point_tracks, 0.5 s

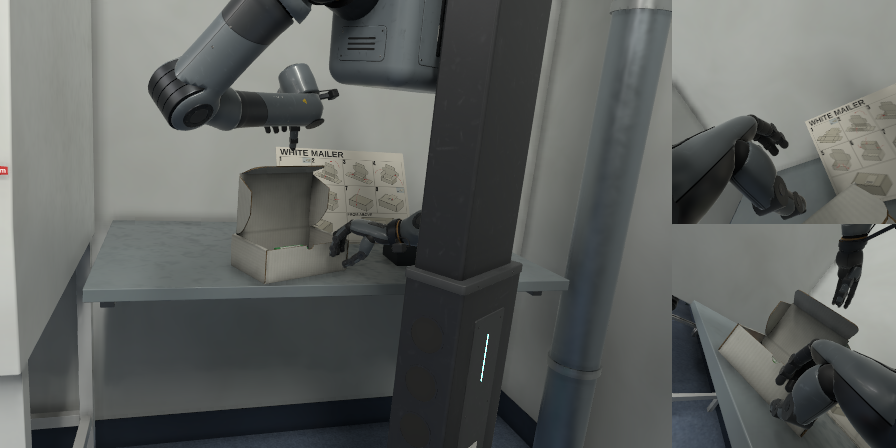R 13 76 1296, -56 70 44, -67 -70 26, 20, tips 17 29 123, 25 65 125, 6 65 125, -14 65 121. L -124 -222 1381, -7 76 65, 43 61 -66, 68, tips 16 -5 124, 27 -89 125, 6 -89 125, -16 -89 121. Base. Camera 1224, 8 -97 -22
0: (370.7, 219.4, 1.244)
1: (346.2, 261.3, 1.291)
2: (334.9, 249.4, 1.301)
3: (0.017, 0.029, 0.123)
4: (0.025, 0.065, 0.125)
5: (0.006, 0.065, 0.125)
6: (-0.014, 0.065, 0.121)
10: (286.0, 90.8, 1.303)
11: (292.1, 143.5, 1.352)
12: (279.1, 125.8, 1.410)
13: (0.016, -0.005, 0.124)
14: (0.027, -0.089, 0.125)
15: (0.006, -0.089, 0.125)
16: (-0.016, -0.089, 0.121)
base: (0.000, 0.000, 0.000)

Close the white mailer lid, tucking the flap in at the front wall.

0: (365.6, 236.2, 1.264)
1: (337.4, 274.1, 1.312)
2: (326.9, 261.3, 1.319)
3: (0.017, 0.029, 0.124)
10: (284.4, 96.5, 1.336)
11: (288.6, 149.9, 1.350)
12: (269.5, 138.8, 1.415)
13: (0.016, -0.002, 0.124)
14: (0.027, -0.091, 0.125)
15: (0.006, -0.092, 0.125)
16: (-0.016, -0.091, 0.121)
